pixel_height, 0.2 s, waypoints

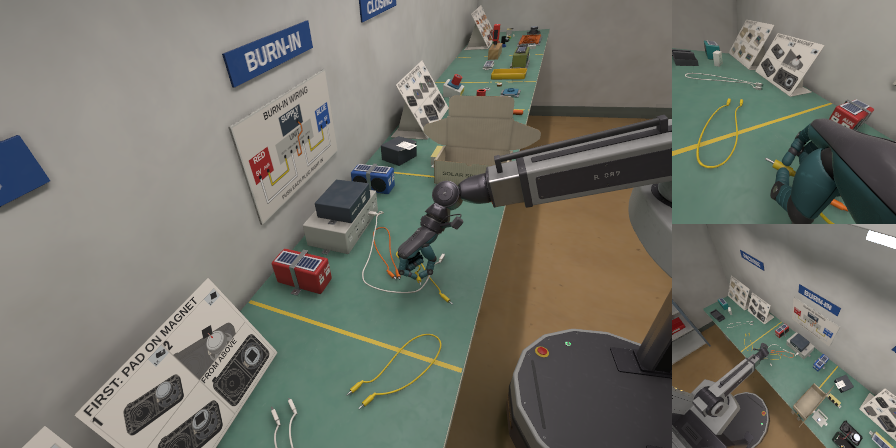R 111 705 694, 5 91 -41, -99 0 -12, 0, tips 18 38 104, 19 56 103, 7 32 69, -8 28 64, -17 31 56. Base. Camera 785, -9 58 81, 99 15 0

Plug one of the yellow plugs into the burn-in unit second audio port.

R414267088498518498500t501511492i502491495m500500500r500500499l501500501 B500500500
